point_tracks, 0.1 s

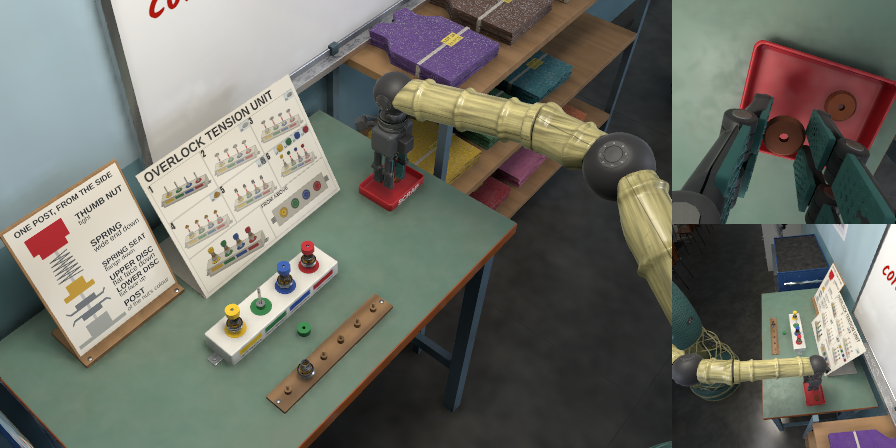R 121 -115 1732, 1 66 75, 66 -56 49, 29. Camera 1291, -1 -67 -75
0: (391.0, 132.5, 1.642)
1: (381.6, 178.0, 1.720)
2: (395.2, 166.5, 1.744)

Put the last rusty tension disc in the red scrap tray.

0: (390.2, 141.4, 1.660)
1: (381.4, 185.7, 1.739)
2: (394.0, 174.9, 1.762)
